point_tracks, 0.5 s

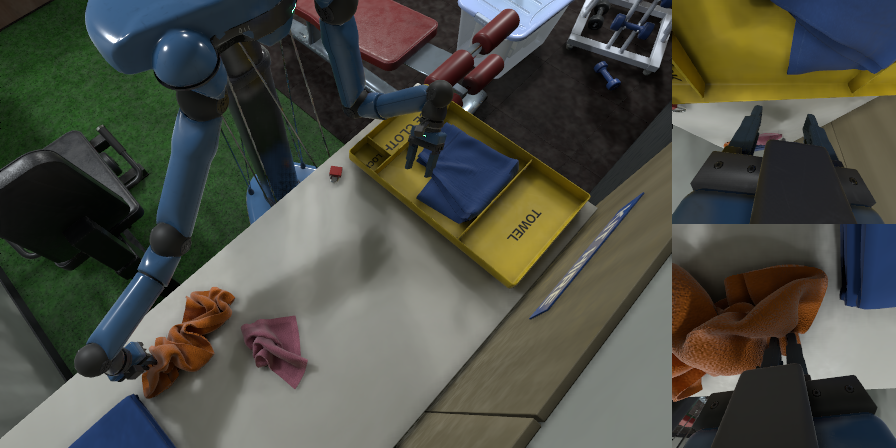R -523 385 1154, 13 34 93, -74 66 -14, 12. L 250 -166 1255, -17 87 47, 72 43 -54, 60. Base. Camera 1206, -4 -41 -91
0: (120.4, 360.3, 1.042)
1: (151.3, 357.4, 1.157)
2: (142.3, 365.5, 1.152)
10: (428.5, 129.4, 1.199)
11: (428.9, 172.8, 1.234)
12: (406.9, 163.3, 1.277)
base: (0.000, 0.000, 0.000)

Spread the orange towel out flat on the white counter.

0: (127.4, 356.3, 1.054)
1: (155.2, 355.7, 1.167)
2: (147.6, 362.2, 1.163)
10: (428.3, 129.8, 1.199)
11: (428.7, 173.2, 1.233)
12: (406.8, 163.7, 1.277)
